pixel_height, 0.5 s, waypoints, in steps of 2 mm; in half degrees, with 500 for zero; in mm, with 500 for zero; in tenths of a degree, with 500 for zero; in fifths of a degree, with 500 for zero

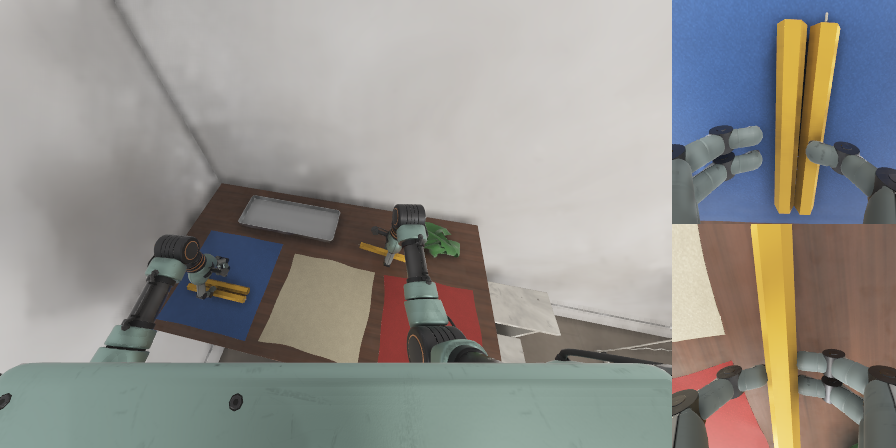R 189 720 359, -4 100 1, 35 0 94, 20, tips 0 -21 129, 12 16 131, -12 16 130. L -385 725 260, 0 100 1, -23 0 -97, 36, tips 0 27 130, 12 -26 131, -12 -26 131. Base. Head 0 55. Camera 1558, 0 83 56, 100 -1 0

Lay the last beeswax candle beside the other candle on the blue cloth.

R387254419500500500485t500502499i500497499m500498499 L214278430500500500501t500500500i500500500m500500500 B500500500 E500500
